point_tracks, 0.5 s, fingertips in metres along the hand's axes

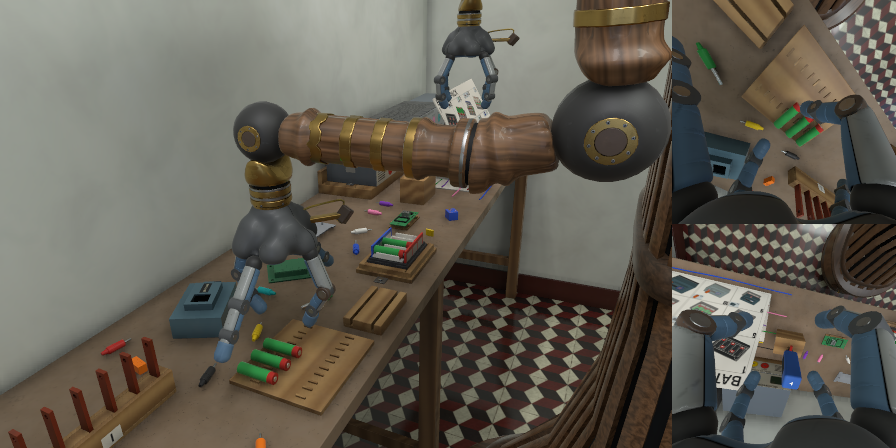R 342 -331 1355, 5 92 38, -87 23 -43, 121, tips 0 -70 179, 70 0 179, 0 70 179, -70 0 179. L -82 135 808, 6 92 39, 88 14 -45, 70, tips 0 45 179, 146 0 158, 0 -45 179, -146 0 157. Base. Camera 513, -5 -92 -39
0: (466.8, 49.7, 1.309)
1: (484.5, 94.3, 1.386)
2: (443.9, 100.9, 1.325)
3 thumb: (0.000, -0.070, 0.179)
4 index: (0.070, 0.000, 0.179)
5 middle: (0.000, 0.070, 0.179)
6 ring: (-0.070, 0.000, 0.179)
10: (275.1, 239.4, 0.761)
11: (307.5, 314.8, 0.788)
12: (259.4, 302.6, 0.828)
13 thumb: (0.000, 0.045, 0.179)
14 index: (0.146, 0.000, 0.158)
15 middle: (0.000, -0.045, 0.179)
16 ring: (-0.146, 0.000, 0.157)
base: (0.000, 0.000, 0.000)

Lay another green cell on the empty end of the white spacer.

0: (466.9, 49.7, 1.309)
1: (484.6, 94.3, 1.386)
2: (444.0, 101.0, 1.325)
3 thumb: (0.000, -0.071, 0.178)
10: (270.6, 250.3, 0.757)
11: (302.9, 325.9, 0.784)
12: (254.9, 313.1, 0.824)
13 thumb: (0.000, 0.044, 0.179)
16 ring: (-0.147, 0.000, 0.157)
